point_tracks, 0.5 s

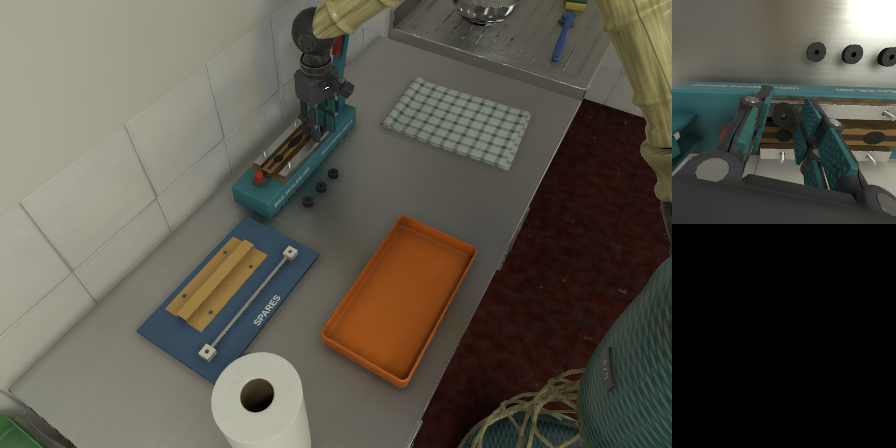R -39 -221 1120, 1 62 78, -72 54 -43, 33. Base. Camera 832, -1 -62 -78
0: (315.7, 80.3, 1.026)
1: (326.5, 120.0, 1.131)
2: (309.1, 130.8, 1.108)
base: (0.000, 0.000, 0.000)

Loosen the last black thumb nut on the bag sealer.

0: (315.6, 80.8, 1.026)
1: (328.6, 128.8, 1.113)
2: (307.3, 122.7, 1.127)
